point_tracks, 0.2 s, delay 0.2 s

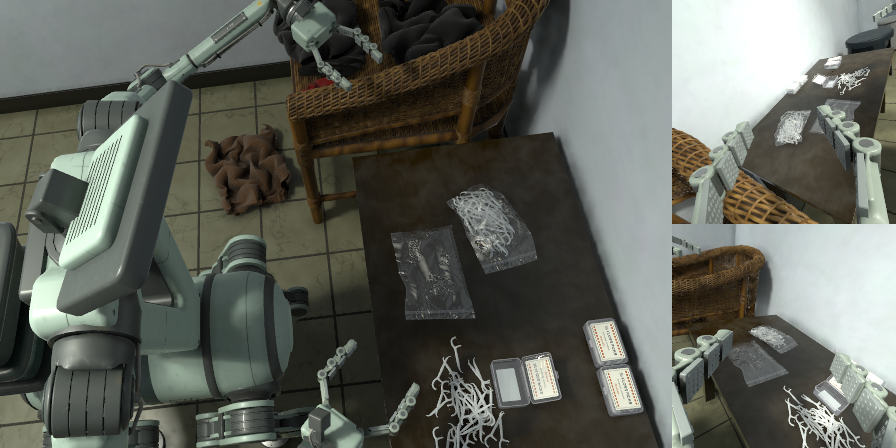R 75 228 943, 60 -67 44, 80 50 -32, 108. L 49 -313 1193, 70 69 -20, -72 69 -14, 76. Camera 1644, -8 -46 -89
0: (337.6, 427.0, 0.890)
1: (349.8, 342.7, 0.964)
2: (416.1, 389.0, 0.923)
10: (318.4, 31.2, 1.217)
11: (342.5, 83.8, 1.186)
12: (376.2, 52.9, 1.199)

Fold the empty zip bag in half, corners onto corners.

0: (367.9, 404.1, 0.914)
1: (385.2, 336.9, 0.994)
2: (418.4, 353.9, 0.975)
10: (326.0, 59.0, 1.181)
11: (362.6, 107.8, 1.182)
12: (376.0, 93.9, 1.196)
